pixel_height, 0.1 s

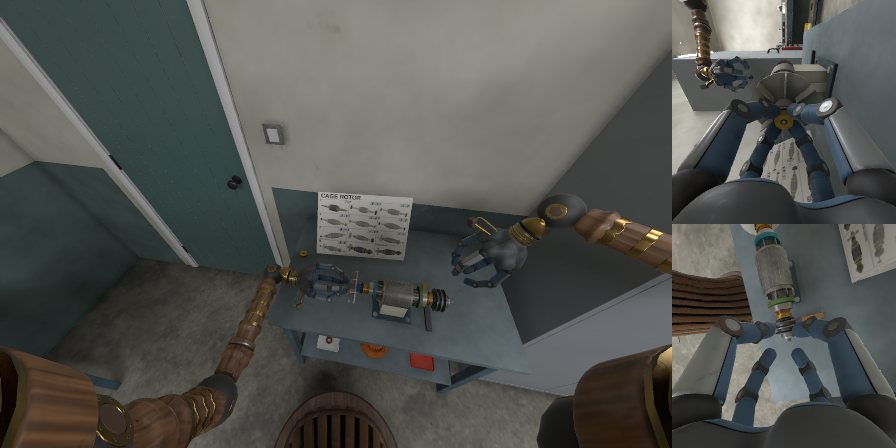R 396 609 380, -42 91 1, 85 40 34, 42, tips 0 -31 179, 30 0 179, 0 30 179, -31 0 179. L 28 780 424, 99 0 -17, -12 71 -69, 20, tips 0 20 178, 20 -1 178, -2 -20 178, -20 2 177. Base. Head 0 46. Camera 896, 0 72 69, 100 0 0

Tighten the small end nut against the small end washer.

R462270287500500500501t500500501i500500500m500500500r500500500 L342284115519500497485t500493496i491503495m503509495r509497495 B500500500 E499501
